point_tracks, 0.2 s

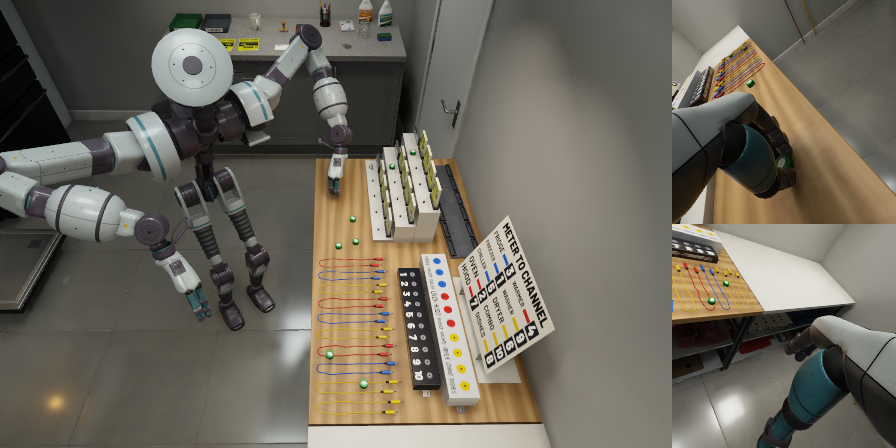R -431 225 1281, -1 68 73, 59 60 -54, 119, tips 21 -14 152, 30 130 154, 6 130 155. L -8 -164 1959, -1 71 71, 8 -71 70, 18, tips 22 -38 153, 30 -75 154, 6 -77 154. Base. Camera 2194, 1 -68 -73
0: (184.4, 273.2, 1.193)
1: (185.1, 281.2, 1.318)
2: (203.8, 312.7, 1.243)
3: (0.021, -0.014, 0.152)
4: (0.030, 0.130, 0.154)
5: (0.006, 0.130, 0.155)
10: (333.4, 167.5, 1.874)
11: (333.6, 185.4, 1.973)
12: (333.0, 190.6, 1.946)
13: (0.022, -0.038, 0.153)
14: (0.030, -0.075, 0.154)
15: (0.006, -0.077, 0.154)
base: (0.000, 0.000, 0.000)

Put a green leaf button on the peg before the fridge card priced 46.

0: (184.6, 273.2, 1.193)
1: (185.3, 281.3, 1.318)
2: (203.9, 312.7, 1.243)
10: (336.1, 163.6, 1.863)
11: (336.0, 182.9, 1.956)
12: (335.7, 186.1, 1.939)
13: (0.023, -0.051, 0.150)
14: (0.029, -0.067, 0.152)
15: (0.006, -0.073, 0.153)
